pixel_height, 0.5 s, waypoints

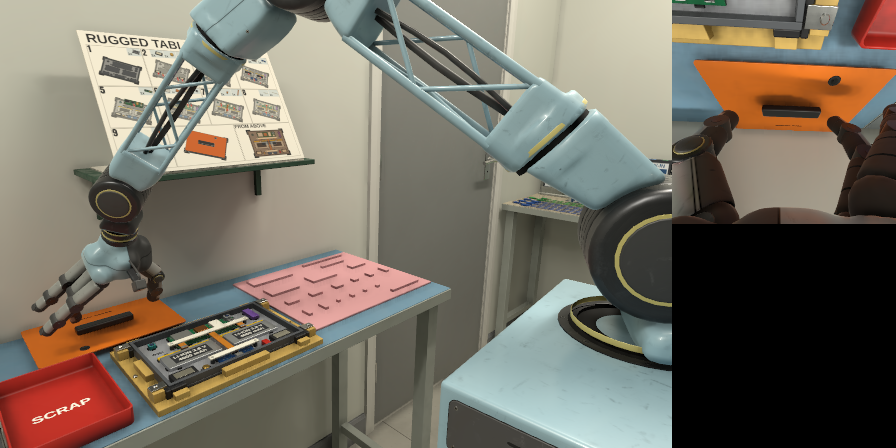R -442 383 843, -31 89 34, -74 0 -67, 124, tips 0 -75 176, 30 124 157, 0 72 179, -30 124 158. Base. Camera 461, 0 25 97, 100 0 0

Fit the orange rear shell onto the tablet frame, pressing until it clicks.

R103307066507499505501t500500500i500500500m500500500r500501499 B500500501
